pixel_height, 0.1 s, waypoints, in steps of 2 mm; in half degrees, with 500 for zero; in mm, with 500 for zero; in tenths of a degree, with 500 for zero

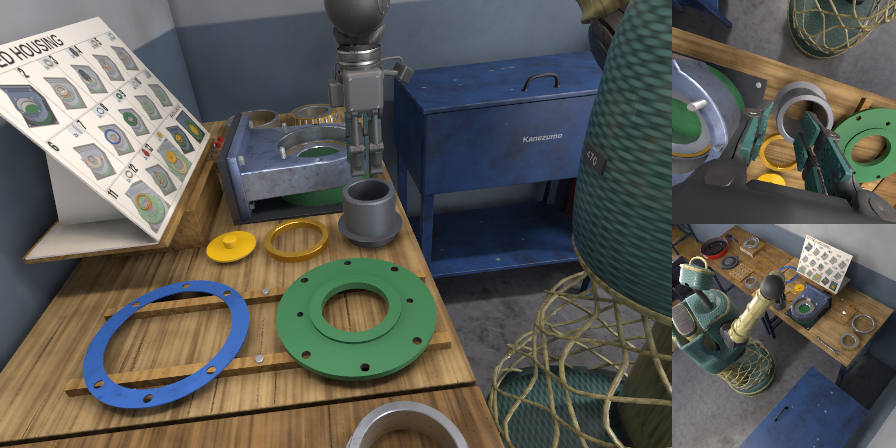R 21 285 619, -1 100 0, 8 0 -100, 40. Base. Camera 1266, -5 55 83, 100 9 0

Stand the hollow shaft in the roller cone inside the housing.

R364178471 B500500500
